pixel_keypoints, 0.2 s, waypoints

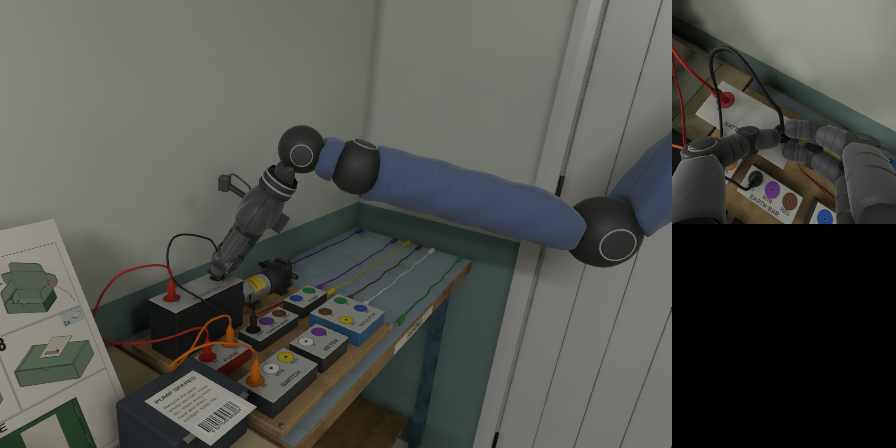R -208 78 813, -58 75 31, 9 -32 94, 2, tips 0 -16 159, 15 9 157, -15 9 158. Base. Camera 1304, 8 -94 -33

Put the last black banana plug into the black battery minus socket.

R419492500382572498387563504t500498498i500506502m500508501 B500500500
